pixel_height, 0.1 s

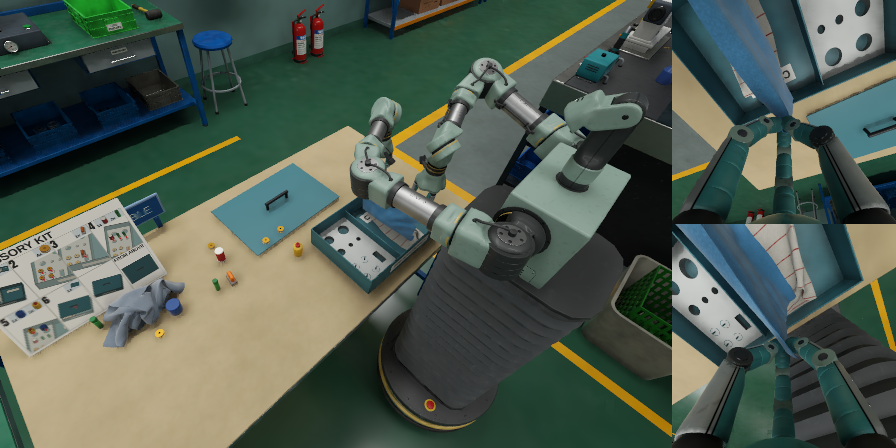R 333 823 787, -1 100 0, 93 1 -36, 0, tips 0 -8 148, 9 5 150, -5 1 147. L 186 821 942, 0 100 0, -66 0 -75, 0, tips 0 4 148, 5 -6 147, -10 -5 148. Base. Camera 1062, 4 77 64, 100 -5 0

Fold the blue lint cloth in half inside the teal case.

R428193269500500500507t500514492i478487486m516492489 L380161269500500500504t500485491i487511490m518511489
